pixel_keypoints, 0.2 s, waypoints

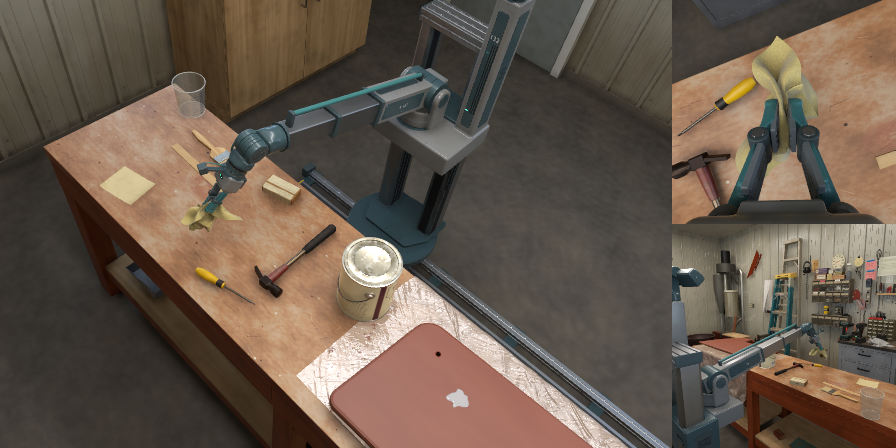R -360 -53 1665, -59 68 44, -45 -72 53, 7. Base. Camera 2383, 9 -62 -78

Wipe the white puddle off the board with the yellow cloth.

R395426500374474502372468499 B500527501
